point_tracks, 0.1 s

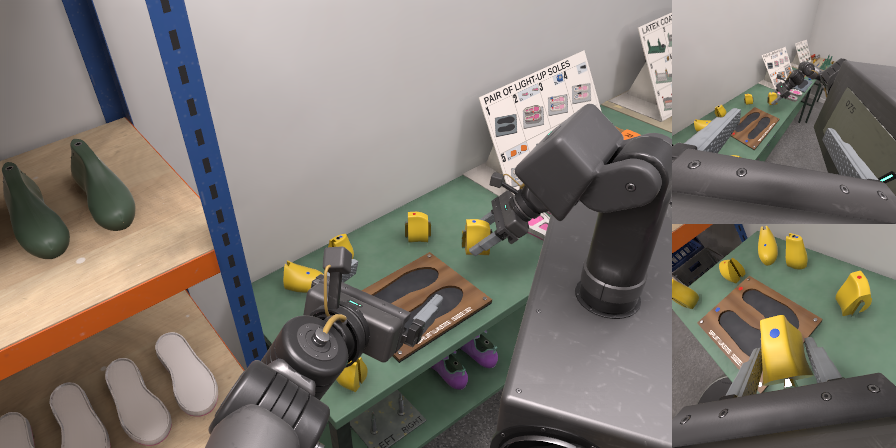R 310 37 1345, -66 55 52, 8 -63 77, 55. L 70 80 764, 50 -28 82, 85 34 -40, 110. Base. Camera 1019, -8 -78 -62
0: (517.4, 209.2, 1.283)
1: (475.3, 250.5, 1.316)
2: (472.1, 228.8, 1.374)
10: (344.0, 325.9, 0.666)
11: (437.1, 306.2, 0.738)
12: (346.0, 266.9, 0.790)
base: (0.000, 0.000, 0.000)

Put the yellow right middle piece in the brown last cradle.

0: (502.4, 214.0, 1.273)
1: (463.9, 257.9, 1.299)
2: (456.7, 239.7, 1.348)
10: (343.7, 325.8, 0.665)
11: (436.9, 306.1, 0.738)
12: (345.8, 266.8, 0.790)
